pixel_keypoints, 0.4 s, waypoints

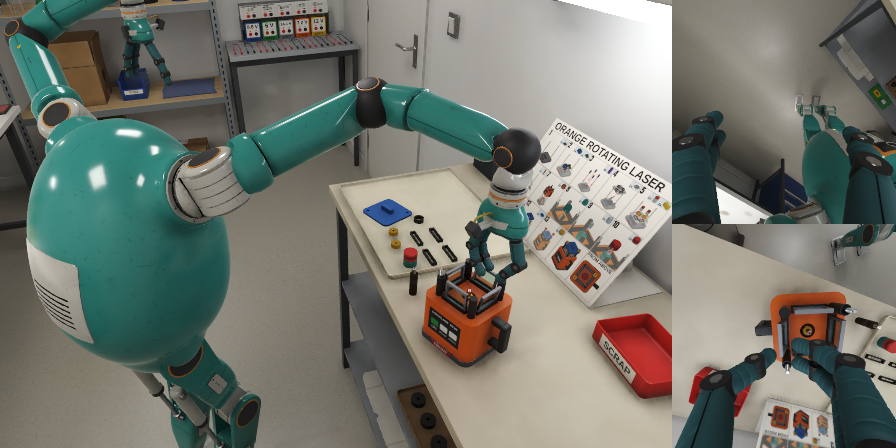R 282 84 887, 3 83 55, -59 -43 68, 16, tips 0 -17 145, 12 16 147, -12 16 146. L -497 -394 1314, 3 83 55, 82 29 -49, 126, tips 0 75 145, 12 -74 147, -12 -74 147. Base. Camera 772, -3 -83 -55

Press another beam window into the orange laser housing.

R665490505664581503646565507t500500500i500500500m500500500 L302207500 B500500500
